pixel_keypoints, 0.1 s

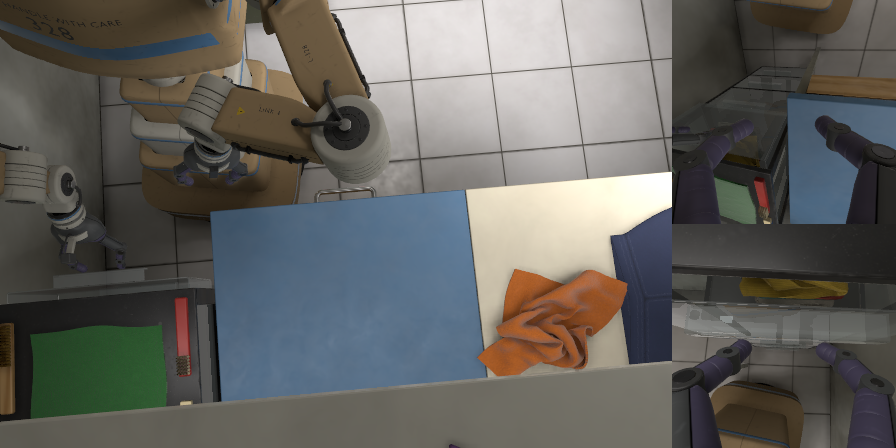R -473 82 1115, 5 63 77, -100 9 -1, 60, tips 0 -38 146, 0 38 147. L -236 -83 1033, -25 28 93, 96 -6 27, 57, tips 0 37 146, 0 -37 146. Base. Camera 1972, 0 -12 -99

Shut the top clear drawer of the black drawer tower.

R242508501285563499248567499i500498500 L376394500396431501350434499t500500500i500500500
